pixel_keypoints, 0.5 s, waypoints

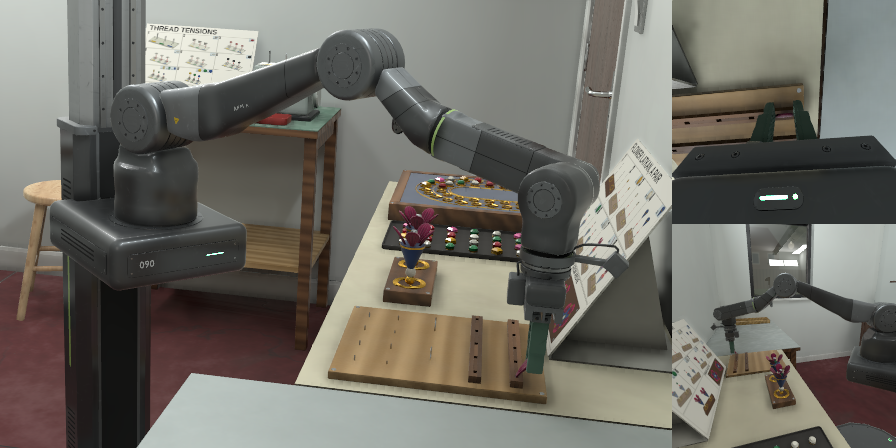R 263 179 1271, -6 96 27, -16 26 -95, 23. Base. Camera 538, 6 -96 -27

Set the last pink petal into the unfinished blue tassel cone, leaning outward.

R700520510687639508692655512 B500500500
